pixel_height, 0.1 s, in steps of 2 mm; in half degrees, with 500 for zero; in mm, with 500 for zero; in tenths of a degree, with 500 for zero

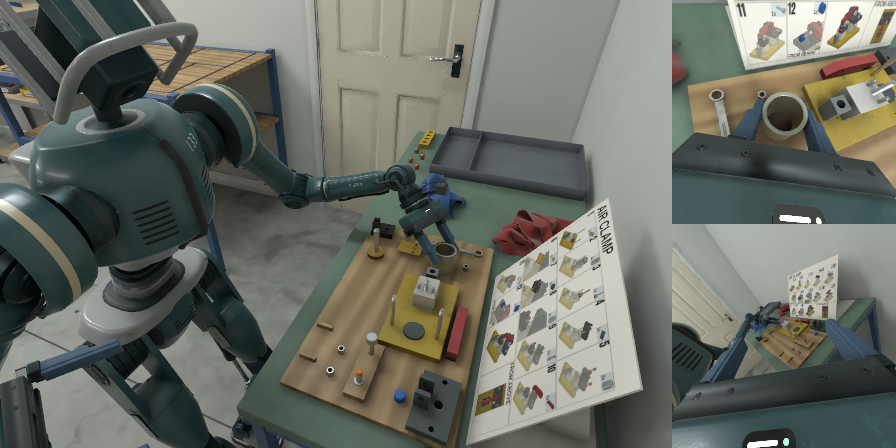R -235 393 231, 84 7 53, 49 30 -82, 110. L 237 632 725, 46 64 -61, -80 0 -60, 54. Base. Camera 1542, -2 60 80, 100 3 0

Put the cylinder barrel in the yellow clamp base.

R121398574 L443252455500500500490 B500500500
